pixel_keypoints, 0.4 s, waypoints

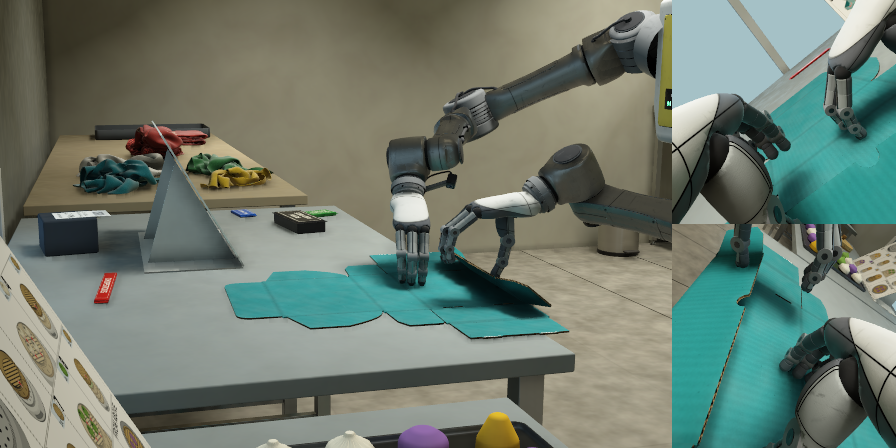R 149 89 1672, -1 99 15, -4 14 -99, 80, tips 11 3 134, 24 99 135, 6 100 135, -11 100 131. L 228 64 1533, -35 93 12, 93 32 18, 73, tips 11 -3 134, 25 -93 135, 6 -93 135, -11 -93 131. Base. Camera 1182, 0 -98 -18

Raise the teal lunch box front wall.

R580487503577573504581590501t500500500i501501500m501499501r500500500 L672444497666554496627534499t503480500i500501500m500500500r500500500 B500500500
